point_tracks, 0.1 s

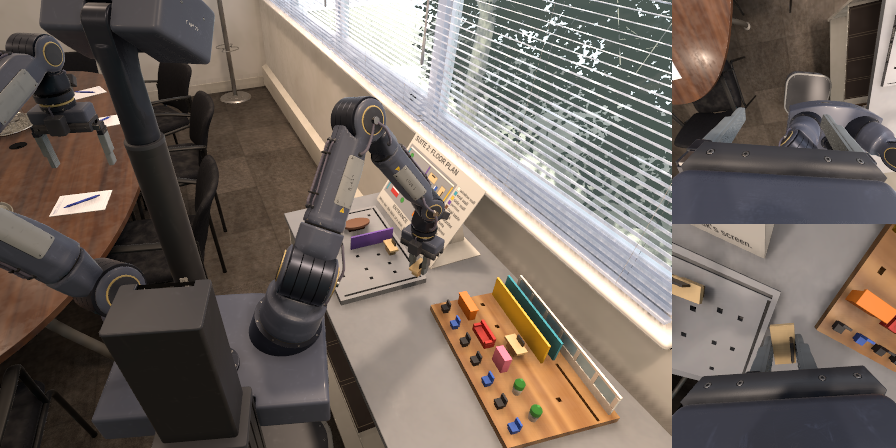R 237 123 1206, 2 78 62, 73 42 -55, 29. L -550 -139 914, 2 79 62, 100 -6 5, 110. Base. Camera 958, -2 -79 -62
0: (422.1, 233.7, 1.132)
1: (410.5, 261.9, 1.219)
2: (424.7, 269.9, 1.192)
10: (58.4, 105.9, 0.840)
11: (112.3, 157.3, 0.917)
12: (50.9, 160.5, 0.910)
base: (0.000, 0.000, 0.000)

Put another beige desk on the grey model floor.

0: (398.5, 228.7, 1.153)
1: (393.4, 258.6, 1.234)
2: (397.5, 262.8, 1.220)
10: (58.3, 105.9, 0.839)
11: (112.3, 157.3, 0.917)
12: (50.9, 160.5, 0.910)
